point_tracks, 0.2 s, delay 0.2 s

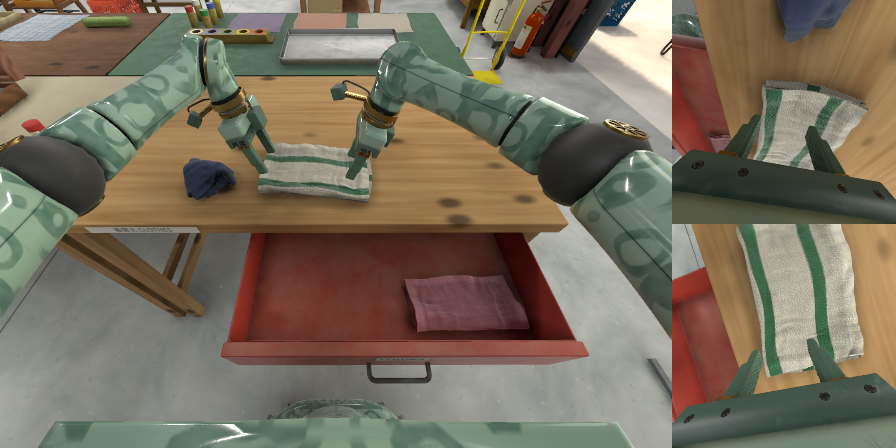R 37 -139 593, -33 52 79, 9 -81 58, 63. L -163 -154 606, 29 59 75, 9 -80 59, 63. Base. Head 0 54. Camera 1287, 0 -58 -81
0: (375.2, 117.6, 0.499)
1: (350.4, 174.7, 0.569)
2: (352.4, 150.1, 0.617)
10: (234.8, 109.6, 0.515)
11: (269.2, 145.7, 0.630)
12: (260.4, 169.0, 0.581)
base: (0.000, 0.000, 0.000)
head: (0.001, 0.951)

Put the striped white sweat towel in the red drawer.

0: (375.3, 128.7, 0.519)
1: (351.3, 182.5, 0.590)
2: (353.2, 158.2, 0.638)
10: (240.6, 120.8, 0.535)
11: (273.0, 153.9, 0.650)
12: (264.7, 177.0, 0.601)
head: (0.002, 0.951)
